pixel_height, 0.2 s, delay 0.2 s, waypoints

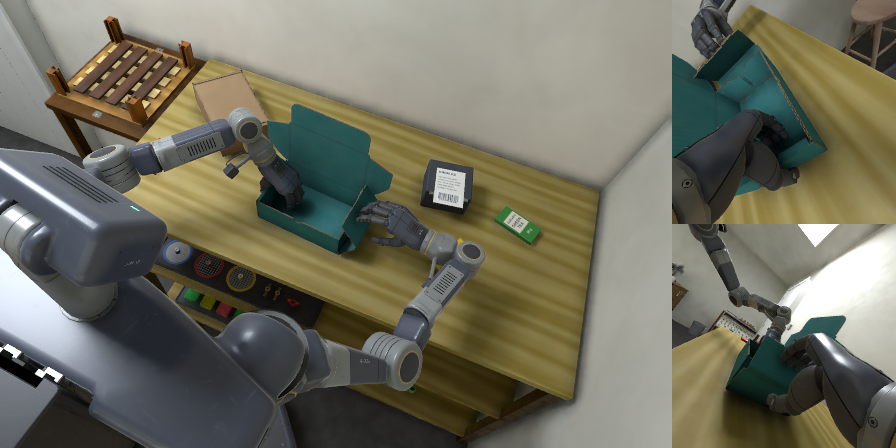R 144 967 594, -68 63 37, -54 -77 33, 57, tips 15 11 124, 21 83 126, 4 82 125, -13 83 122, -27 85 109. L -86 1031 710, -13 99 6, -89 -14 44, 49, tips 15 -15 124, 21 -78 125, 4 -80 125, -12 -80 121, -28 -82 109. Base. Camera 1053, 6 85 53, 100 -7 0

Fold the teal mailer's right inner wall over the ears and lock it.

R348219080494494484501t500500499i500500500m500500500r500500499l500501500 L276201017501500501499t500498500i500498500m500500500r500500500l500500500 B500500501
